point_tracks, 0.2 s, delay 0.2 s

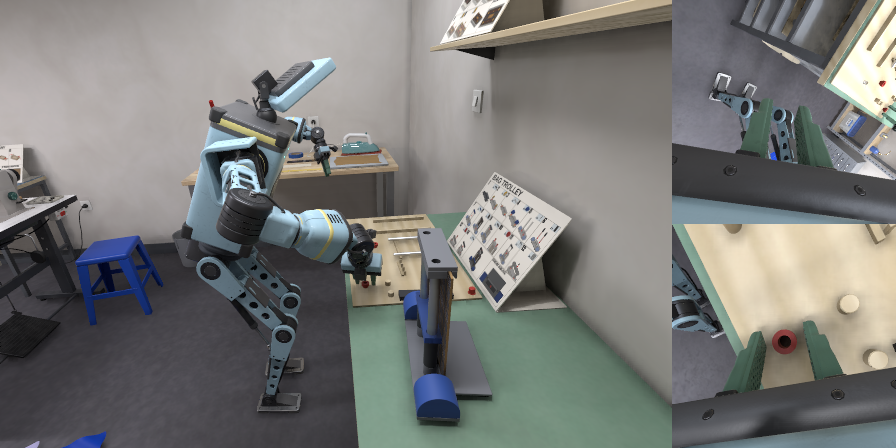R 90 172 1060, 17 61 77, 97 4 -24, 39. L -41 -258 1750, 26 95 -17, 26 -24 -93, 23. Base. Camera 1403, -7 -91 -40
0: (360.1, 258.2, 0.968)
1: (355.2, 278.5, 1.067)
2: (374.1, 280.0, 1.053)
10: (320.8, 150.3, 1.771)
11: (328.0, 170.3, 1.730)
12: (325.9, 173.6, 1.770)
base: (0.000, 0.000, 0.000)

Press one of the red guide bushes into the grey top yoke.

0: (360.1, 258.6, 0.970)
1: (361.3, 279.3, 1.065)
2: (367.7, 279.8, 1.060)
10: (320.8, 150.3, 1.771)
11: (327.9, 170.3, 1.730)
12: (325.8, 173.6, 1.770)
